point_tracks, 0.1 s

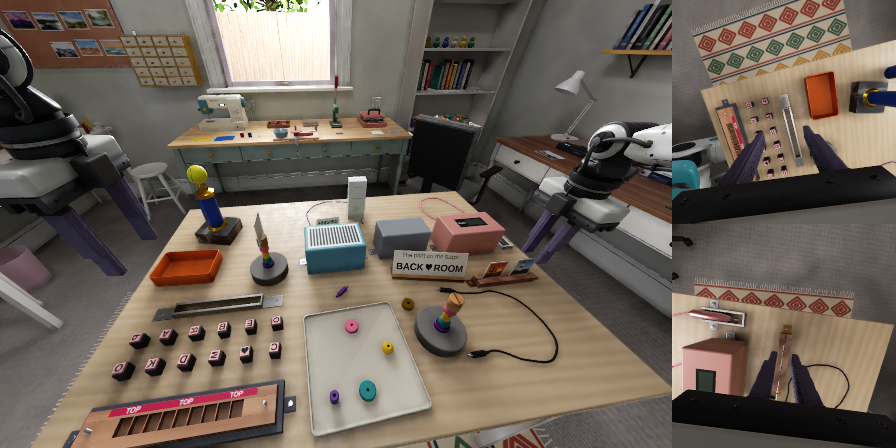R 471 69 528, 0 79 62, 13 61 -78, 26. L -338 42 371, 0 79 62, -4 -62 79, 70. Base. Head 6 38. Camera 474, 0 -79 -62
0: (567.6, 210.3, 0.454)
1: (527.0, 245.3, 0.546)
2: (543.1, 259.3, 0.510)
10: (79.6, 183.7, 0.297)
11: (147.5, 231.0, 0.406)
12: (110.3, 269.8, 0.335)
base: (0.000, 0.000, 0.000)
head: (0.106, 0.665)

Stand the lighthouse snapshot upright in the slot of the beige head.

0: (567.3, 211.1, 0.455)
1: (526.7, 245.9, 0.547)
2: (542.7, 259.9, 0.511)
10: (79.5, 183.7, 0.296)
11: (147.5, 231.0, 0.406)
12: (110.2, 269.9, 0.335)
